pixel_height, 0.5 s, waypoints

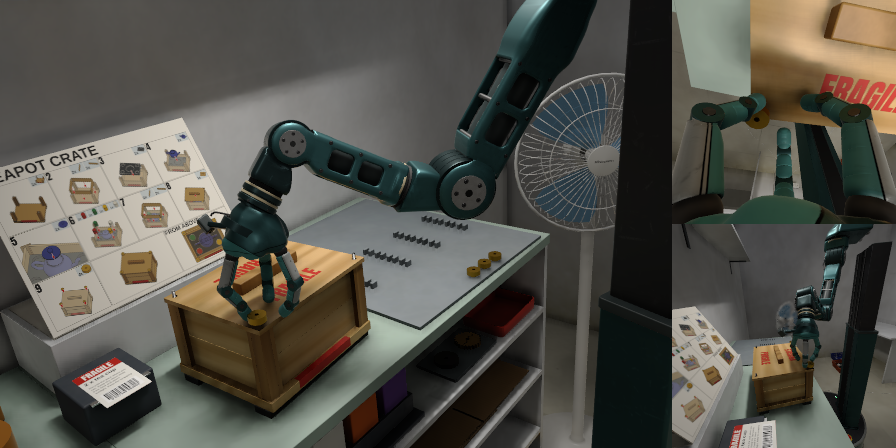R -152 438 801, -1 100 0, 85 1 52, 45, tips 0 -32 153, 26 15 153, -26 15 153. Base. Camera 619, -4 37 93, 99 11 0

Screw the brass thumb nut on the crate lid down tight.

R287304180500500500497t500503499i500500500m500500500 B500500500
